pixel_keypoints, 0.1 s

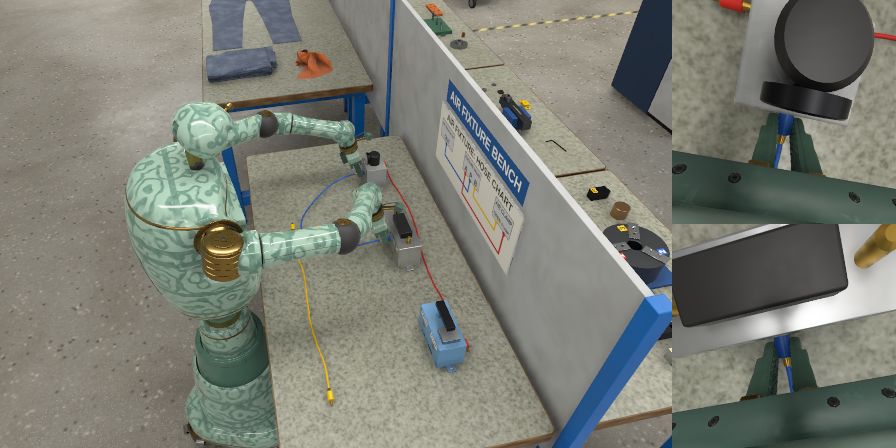R 165 48 1726, 33 64 69, 19 67 -72, 15. L 93 -205 1998, 32 65 69, 19 67 -72, 15. Base. Camera 1281, -3 -73 -69

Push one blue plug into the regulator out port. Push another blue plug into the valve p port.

R539485500546512504549528496 L513388500524427496520415503 B500500500
